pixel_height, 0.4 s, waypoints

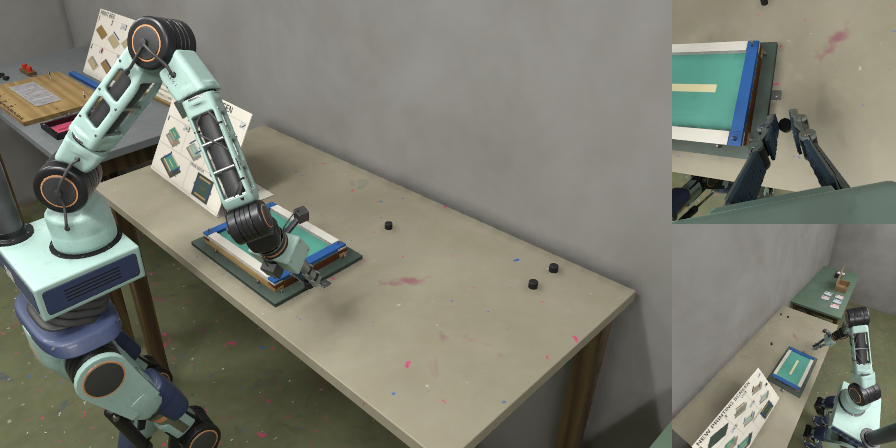R -91 800 1093, 30 81 50, 86 -1 -50, 20. Base. Camera 879, -2 52 85, 100 4 0

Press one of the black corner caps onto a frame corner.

R278256107500480501480 B500500500
